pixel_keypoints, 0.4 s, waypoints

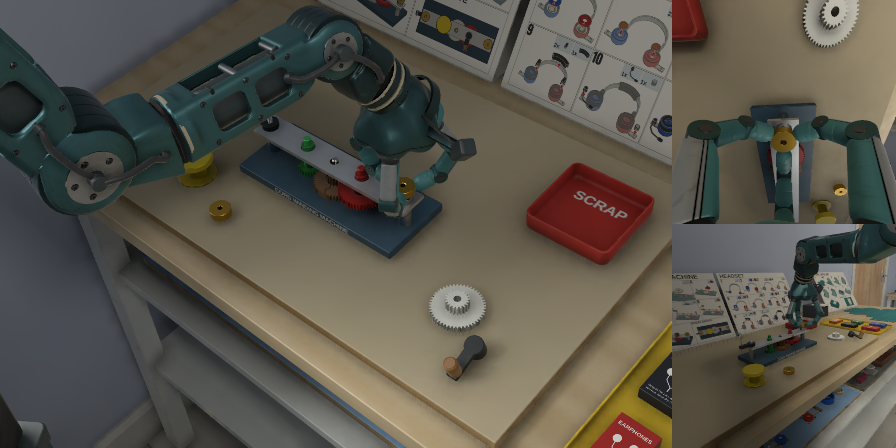R 77 -35 1153, 10 68 72, -96 25 -11, 25, tips 0 -22 135, 18 10 136, -18 10 135. Base. Camera 894, -9 -68 -72

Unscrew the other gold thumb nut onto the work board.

R561334501584464489548442513t500498500i501501500m499501500 B500500499
